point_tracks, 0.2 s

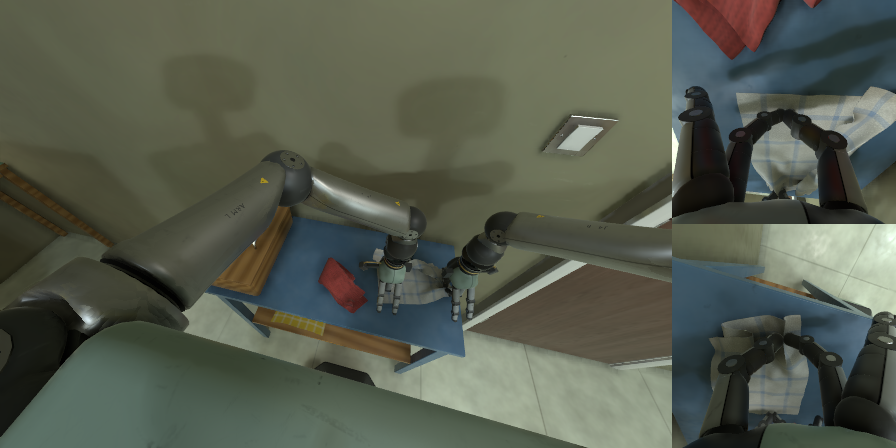R 362 206 728, 0 62 79, 12 78 -61, 0, tips 0 -10 145, 23 97 134, 0 7 146, -23 96 135. L 163 195 740, 1 62 78, 10 -78 62, 0, tips 0 7 144, 23 -89 140, 0 -4 147, -23 -91 138. Base. Camera 727, 0 -62 -79
0: (462.9, 269.6, 0.634)
1: (445.2, 283.5, 0.734)
2: (447.8, 289.4, 0.722)
3: (0.000, -0.010, 0.145)
4: (0.023, 0.097, 0.134)
5: (0.000, 0.007, 0.146)
6: (-0.023, 0.096, 0.135)
10: (391.4, 264.5, 0.646)
11: (384.3, 279.1, 0.746)
12: (384.6, 284.8, 0.734)
13: (0.000, 0.007, 0.144)
14: (0.023, -0.089, 0.140)
15: (0.000, -0.004, 0.147)
16: (-0.023, -0.091, 0.138)
base: (0.000, 0.000, 0.000)

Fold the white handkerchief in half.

0: (467.2, 265.4, 0.612)
1: (448.3, 280.3, 0.712)
2: (451.0, 286.3, 0.700)
3: (0.000, 0.015, 0.131)
4: (0.023, 0.091, 0.139)
5: (0.000, -0.027, 0.123)
6: (-0.023, 0.089, 0.140)
10: (393.1, 260.3, 0.625)
11: (385.6, 275.9, 0.725)
12: (385.9, 281.7, 0.713)
13: (0.000, -0.016, 0.130)
14: (0.023, -0.090, 0.140)
15: (0.000, 0.032, 0.121)
16: (-0.023, -0.085, 0.142)
